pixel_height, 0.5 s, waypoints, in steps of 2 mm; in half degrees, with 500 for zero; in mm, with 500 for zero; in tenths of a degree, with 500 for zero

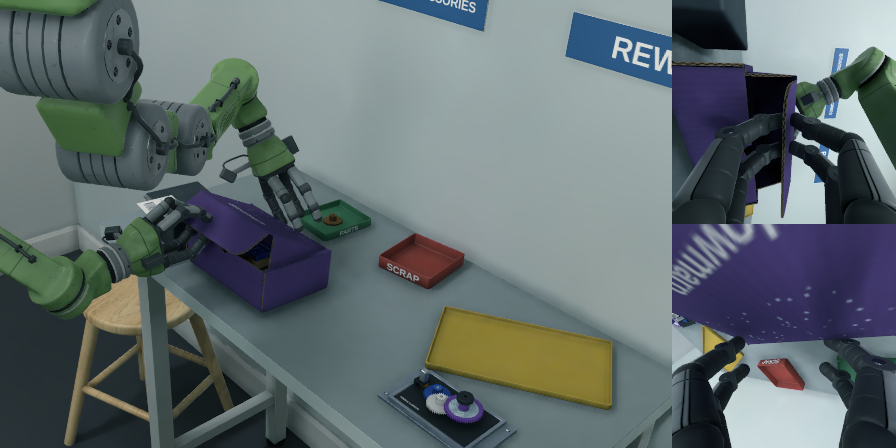R -32 679 1245, 47 85 -24, -29 40 87, 87, tips 18 -51 146, 18 52 146, -18 51 146, -18 -51 147. L -192 655 1175, 73 -13 67, -9 -99 -9, 0, tips 18 12 142, 18 -3 140, -18 -3 141, -18 12 143. Base. Camera 1581, 2 48 87, 100 -5 0

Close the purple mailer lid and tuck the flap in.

R296217450501498502486t500500500i500496501m500500500r500500500 L207218463504500496501t500491495i500509496m500511493r500481489 B501499500
